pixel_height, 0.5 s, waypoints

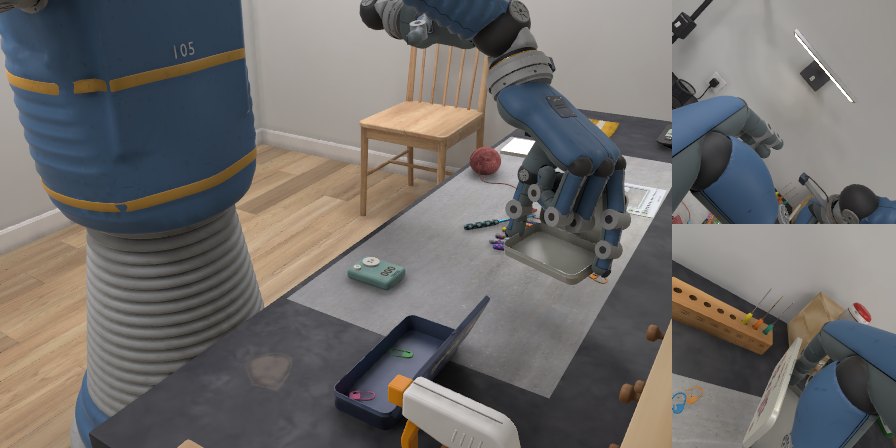R 304 422 799, -10 99 -12, 56 -4 -83, 84, tips 26 0 198, 26 147 200, 11 72 101, -19 69 90. L 226 194 1155, -1 14 -99, -100 4 1, 154, tips 26 17 196, 37 -167 199, 7 -168 200, -22 -169 194. Camera 524, -1 44 90, 100 2 0

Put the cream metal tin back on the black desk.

R566267052488469520485t500513501i501488501m500500500r500500500 L466033330500500500500
